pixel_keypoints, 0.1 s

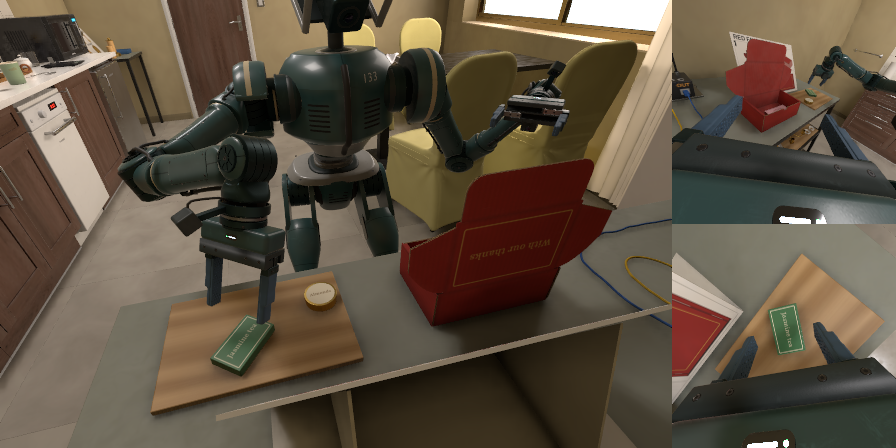R -142 117 489, -12 97 21, -91 -19 37, 79. L 399 -210 716, -57 54 -62, -81 -29 50, 110. Base. Camera 1241, -4 -82 -56

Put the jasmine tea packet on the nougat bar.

R410529529 L697324500 B500500500
